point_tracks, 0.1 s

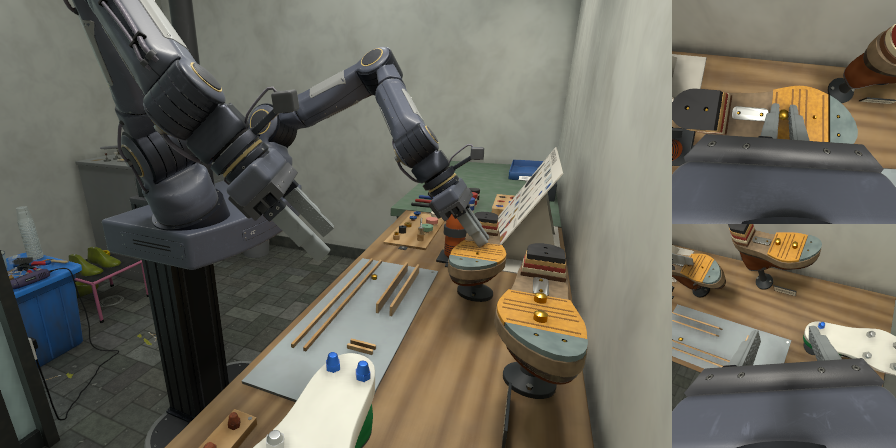R -20 16 511, 68 70 21, -5 33 -94, 70. L 288 27 807, 58 82 0, -43 30 -85, 13. Base. Camera 1249, -2 -94 -33
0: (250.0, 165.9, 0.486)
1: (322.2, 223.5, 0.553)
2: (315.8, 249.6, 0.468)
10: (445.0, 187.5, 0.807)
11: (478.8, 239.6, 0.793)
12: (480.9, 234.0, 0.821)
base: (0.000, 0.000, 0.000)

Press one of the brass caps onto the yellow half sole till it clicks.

0: (251.1, 166.2, 0.485)
1: (323.2, 223.9, 0.552)
2: (317.0, 250.1, 0.467)
10: (445.6, 187.1, 0.807)
11: (479.3, 238.4, 0.799)
12: (480.6, 235.0, 0.816)
